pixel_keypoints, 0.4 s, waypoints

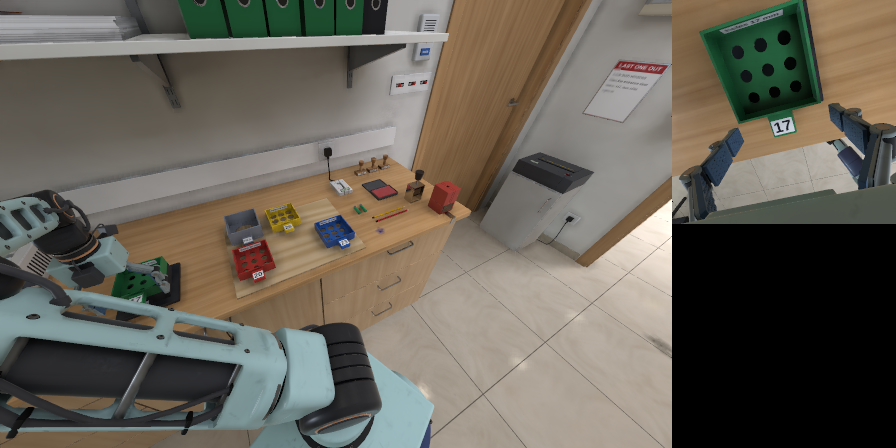R -510 190 569, 0 74 67, 89 -30 34, 125. Base. Camera 597, 0 -74 -67

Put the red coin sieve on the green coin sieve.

R337528566
